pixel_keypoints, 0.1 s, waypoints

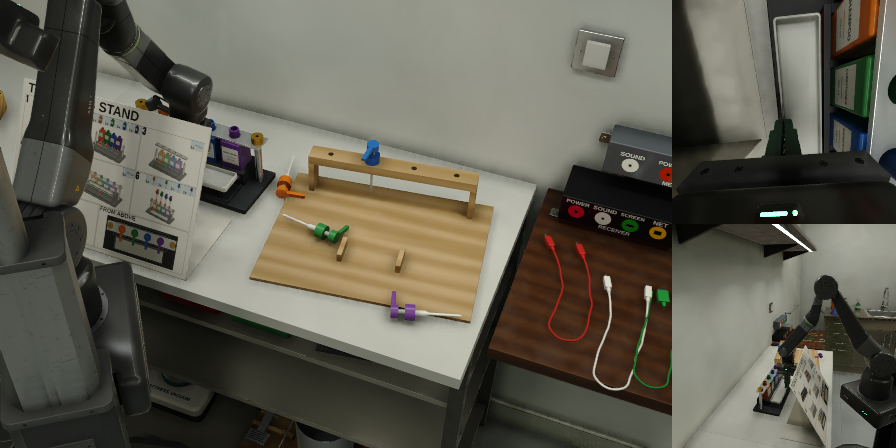R -313 -106 1880, -13 69 71, 42 -61 67, 2. Base. Camera 2095, 1 -74 -67

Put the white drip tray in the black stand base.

R352363502349433501355421504 B500500500
